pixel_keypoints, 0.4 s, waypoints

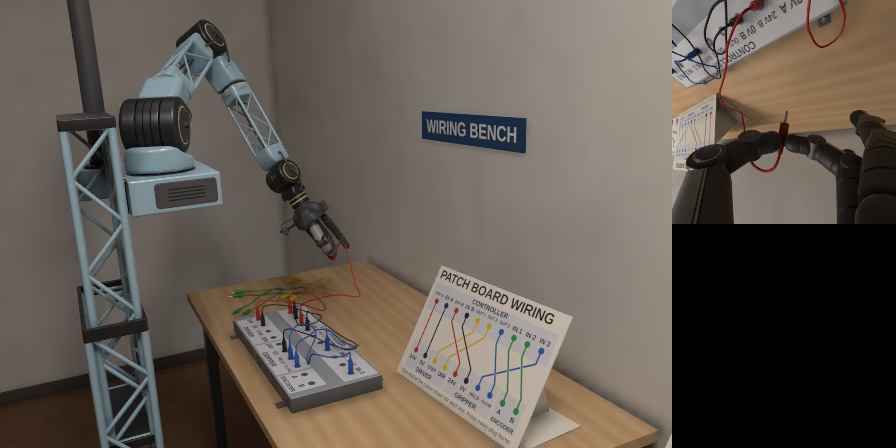R -7 87 1844, 55 83 2, 11 -10 99, 4, tips 0 -16 160, 30 95 176, 0 11 159, -30 95 176. Base. Camera 765, -5 -97 -24

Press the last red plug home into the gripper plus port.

R478497465496549486494547481t500519486i500501500m500475483r500500500 B500500500
